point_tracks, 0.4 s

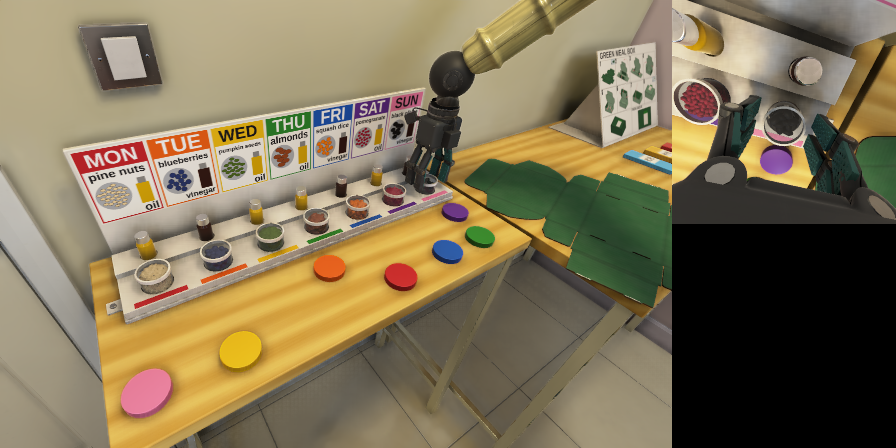R 219 -114 826, -5 79 61, 84 -30 45, 68. Base. Camera 1328, 5 -78 -62
0: (437.8, 127.6, 0.752)
1: (412.6, 179.9, 0.806)
2: (439.1, 171.3, 0.845)
base: (0.000, 0.000, 0.000)

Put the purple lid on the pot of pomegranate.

0: (458.8, 126.8, 0.713)
1: (430.0, 182.1, 0.766)
2: (458.5, 172.5, 0.807)
